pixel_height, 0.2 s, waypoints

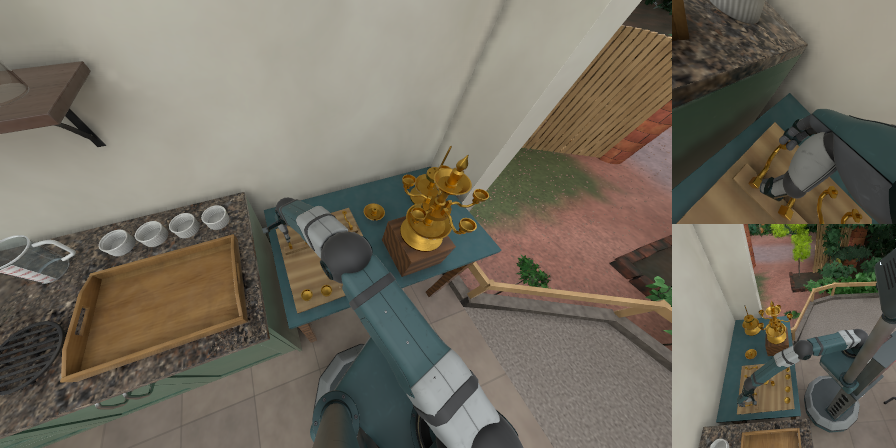R -210 794 485, 4 97 -23, -44 22 87, 58, tips 15 10 124, 21 83 126, 4 84 125. Base. Head 40 56. Camera 895, 0 83 56, 100 0 0

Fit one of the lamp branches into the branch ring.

R284233101500500500504t500497500i500505500m500508500 B500500500
